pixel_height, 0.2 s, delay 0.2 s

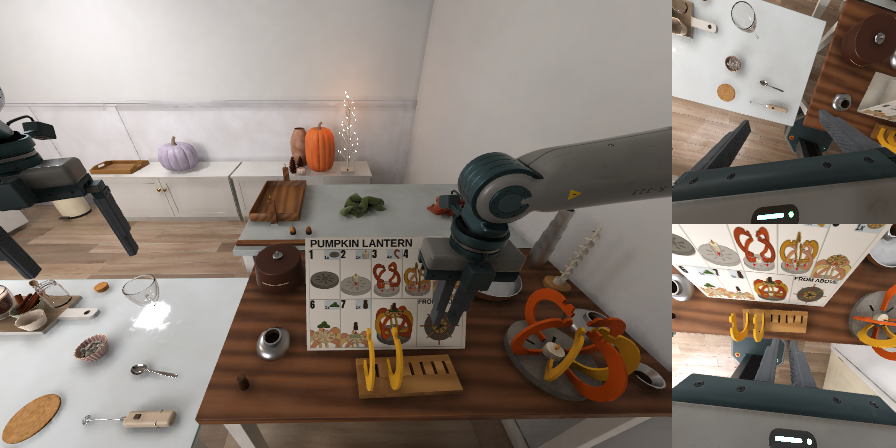R 199 386 264, 2 100 0, 100 -2 -5, 19. L -443 285 311, 0 100 0, 91 0 41, 128. Base. Camera 636, 0 56 83, 100 0 0

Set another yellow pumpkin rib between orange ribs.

R400334194500489502500 L082257351500500500500 B500500500
